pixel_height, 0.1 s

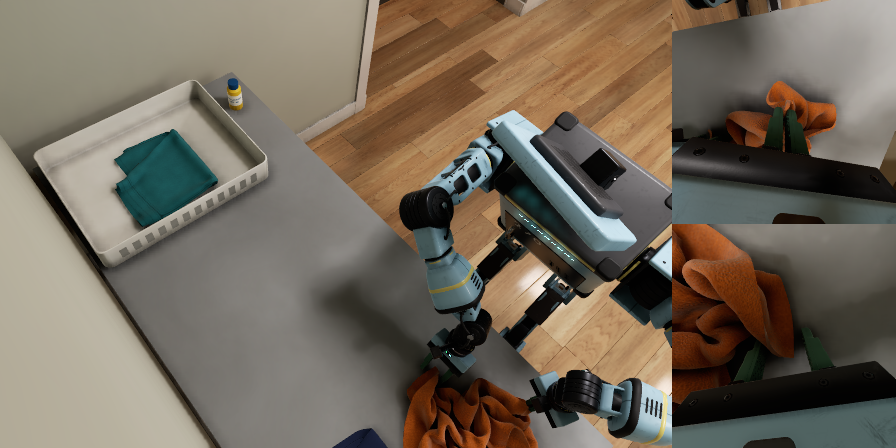R 339 1350 397, -32 91 -28, -65 0 76, 47. L 558 1270 300, -9 99 10, 34 13 -93, 5. Base. Camera 1367, 5 84 53, 100 -6 0

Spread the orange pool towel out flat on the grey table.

R432372017500500500491 L532404098500500500495 B500500500
